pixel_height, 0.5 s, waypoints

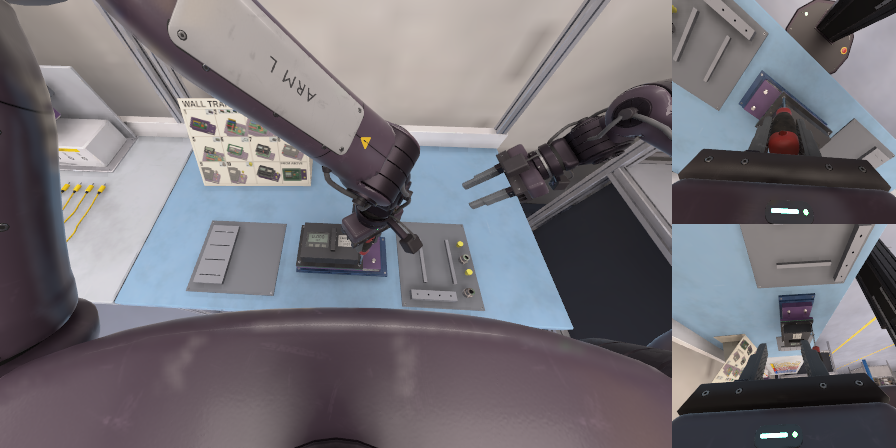R 323 429 325, -67 75 0, 0 -1 -100, 48. L 67 468 218, 0 100 0, -86 0 -52, 33. Base. Head 0 60. Camera 692, 0 87 49, 100 0 0

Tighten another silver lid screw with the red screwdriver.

R471193263 L365240230500480500467 B500500500
